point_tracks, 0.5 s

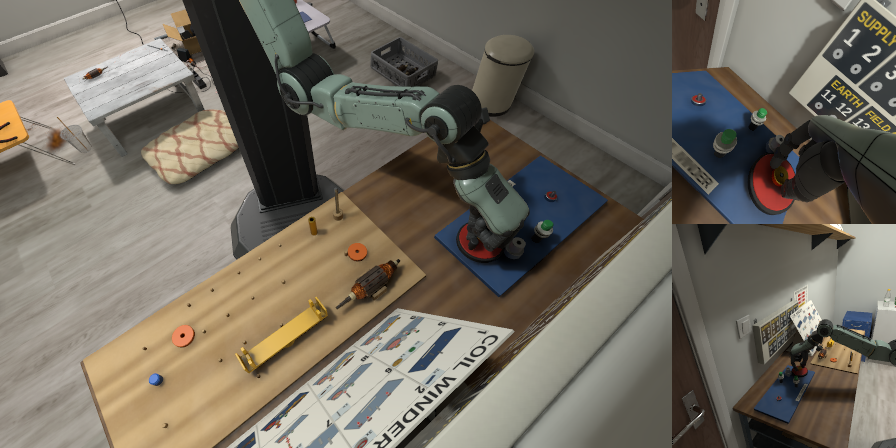R 286 18 701, 5 54 84, 71 57 -41, 0, tips 3 43 148, 36 69 150, 8 54 84, -13 50 74. Base. Camera 673, -5 -54 -84
0: (504.8, 194.5, 0.600)
1: (479.0, 229.2, 0.705)
2: (488.1, 235.3, 0.697)
3: (0.003, 0.043, 0.148)
4: (0.036, 0.069, 0.150)
5: (0.008, 0.054, 0.084)
6: (-0.013, 0.050, 0.074)
base: (0.000, 0.000, 0.000)

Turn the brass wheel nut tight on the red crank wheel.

0: (505.1, 194.3, 0.600)
1: (479.2, 229.1, 0.705)
2: (488.4, 235.1, 0.697)
3: (0.016, 0.045, 0.147)
4: (0.028, 0.066, 0.148)
5: (0.008, 0.054, 0.083)
6: (-0.013, 0.050, 0.075)
